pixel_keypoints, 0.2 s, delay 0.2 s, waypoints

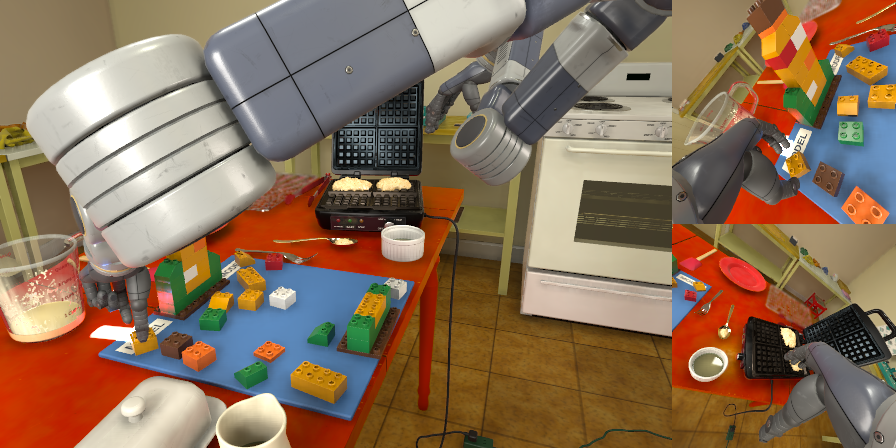R 246 -194 983, 3 93 35, -79 -20 59, 96, tips 15 -12 123, 21 106 124, 4 106 125, -13 107 122, -28 104 102. L -282 139 677, 2 93 36, 54 29 -79, 44, tips 15 -17 124, 24 -76 125, 6 -76 125, -10 -40 66, -21 -39 60. Base. Camera 414, -2 -93 -35

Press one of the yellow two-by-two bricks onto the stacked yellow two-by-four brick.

R621267501644362501592355500t500500500 L292549512311676514301648508t500501500i500499500m500500499r500500499l500500500 B500500500
